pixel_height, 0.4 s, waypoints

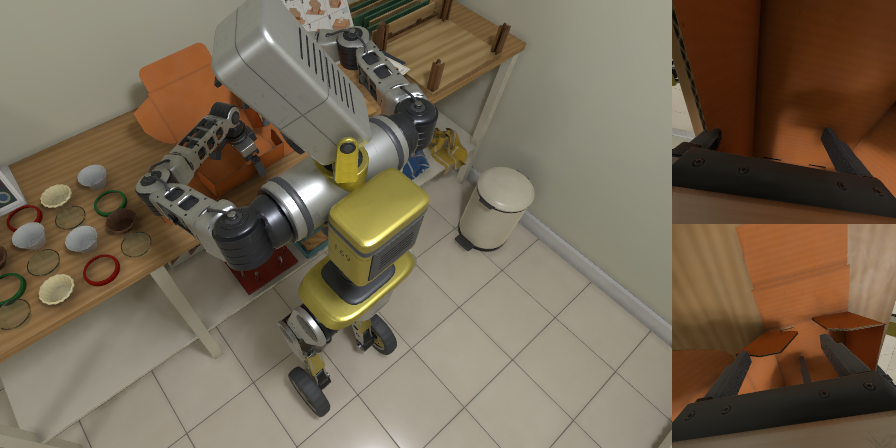R -229 919 1004, -5 99 -11, 66 -5 -75, 96. L -241 990 877, 16 98 13, -64 0 77, 109. Base. Camera 1007, 1 84 55, 100 -2 0

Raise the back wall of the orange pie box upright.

R264122076503499502499 L250163002496501497501 B500500500
